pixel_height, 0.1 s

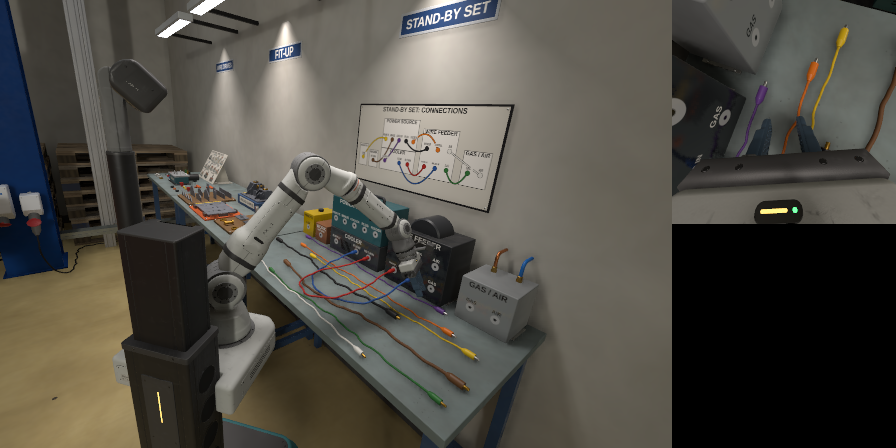R 330 525 933, 43 88 -20, -44 1 -90, 35. Base. Camera 616, 2 31 95, 100 -7 0

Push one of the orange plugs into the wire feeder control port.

R431298085499518499500 B500500500
